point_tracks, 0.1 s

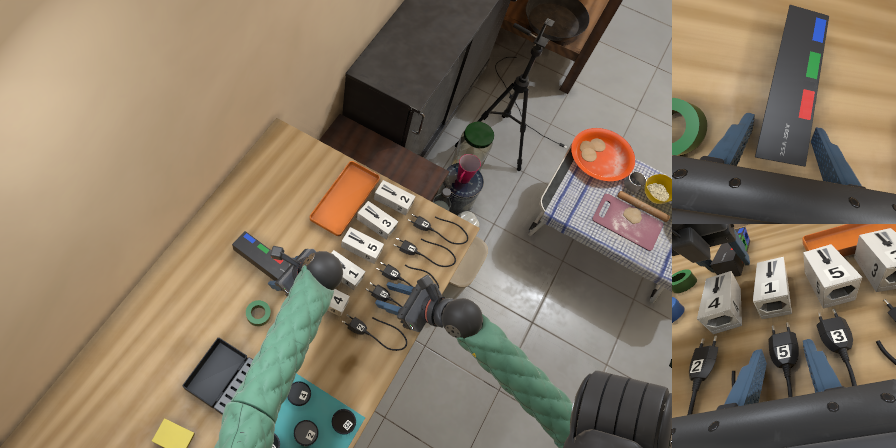R 122 172 1491, -74 -16 65, 53 -74 41, 44. L -126 119 1498, -47 8 88, 61 -69 39, 66. Camera 1411, 5 -46 -89
0: (427.5, 307.3, 1.412)
1: (379.2, 305.3, 1.478)
2: (392.3, 284.3, 1.504)
10: (303.8, 271.5, 1.393)
11: (294.0, 259.4, 1.515)
12: (271.1, 285.4, 1.482)

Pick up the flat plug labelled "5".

0: (426.9, 306.8, 1.412)
1: (378.6, 305.2, 1.478)
2: (391.7, 284.0, 1.504)
10: (303.9, 271.4, 1.393)
11: (294.2, 259.4, 1.515)
12: (271.3, 285.3, 1.482)
